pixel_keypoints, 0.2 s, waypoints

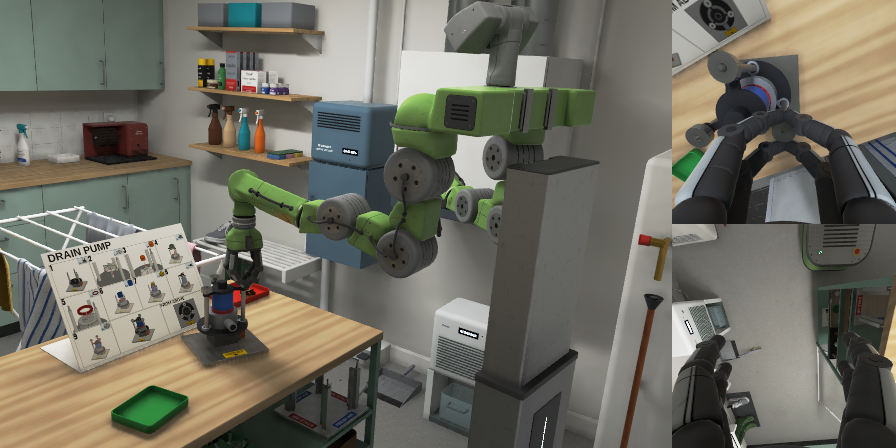R 280 38 1996, -5 96 26, -68 16 -71, 126, tips 18 -74 147, 18 74 147, -18 74 147, -18 -74 147. L -243 150 1603, -5 96 27, 90 -7 44, 0, tips 19 6 145, 18 -6 146, -18 -2 145, -18 4 146. Base. Camera 759, 5 -96 -26

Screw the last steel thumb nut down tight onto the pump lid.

R587463500 L408519500412582501403584499t499499499i500506497m500502498r500496497 B500500500
